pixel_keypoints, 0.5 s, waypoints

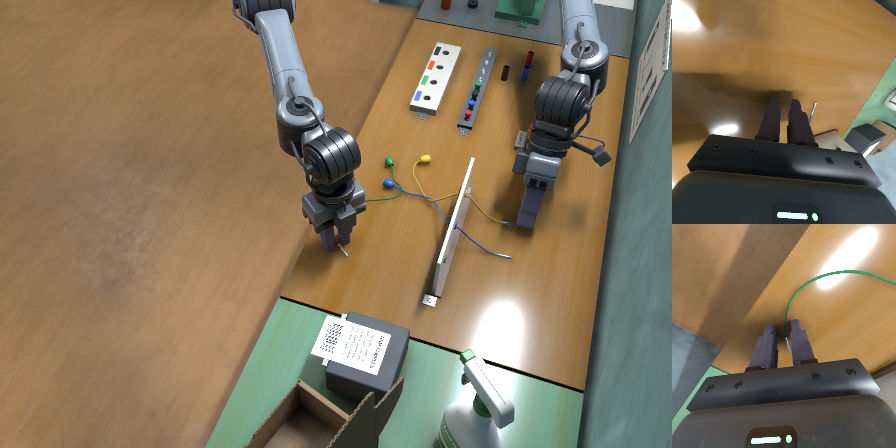R -1 25 1086, 3 61 79, 86 -42 29, 22. L 335 -12 1087, -14 89 43, -32 37 -87, 16. Camera 888, -3 -61 -79

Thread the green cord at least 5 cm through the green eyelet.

R497452497494523501504516495 L708392496688493496689482496
